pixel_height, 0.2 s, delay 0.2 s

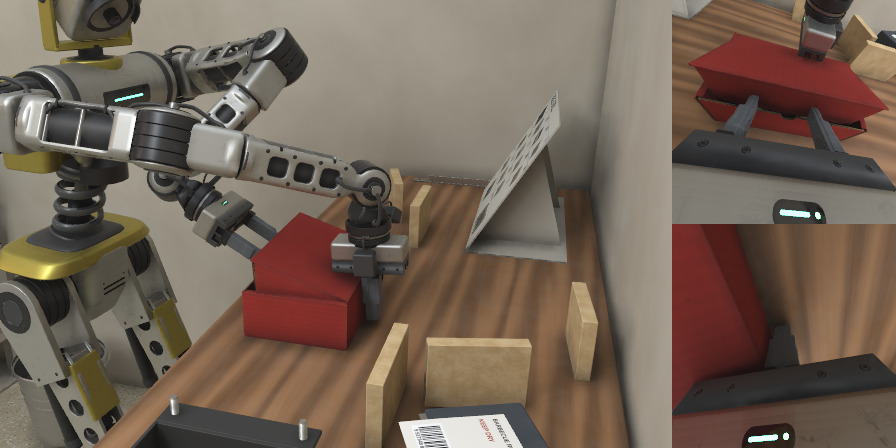R 60 496 965, 7 100 -1, 96 -8 -27, 0. L -105 426 1047, 83 50 -24, -27 0 -96, 70. Base. Camera 515, 0 34 94, 100 0 0

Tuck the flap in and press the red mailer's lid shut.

R373316010499500497501 L263239103502500508489 B500500500
